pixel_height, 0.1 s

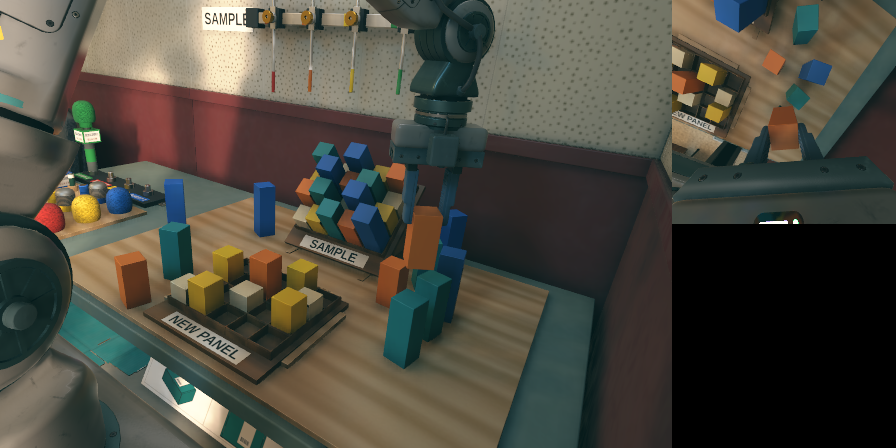R 134 190 517, 1 100 0, 100 -1 -1, 37. Base. Camera 408, 3 38 92, 100 -7 0

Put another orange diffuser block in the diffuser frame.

R385212217500516501485 B500500500
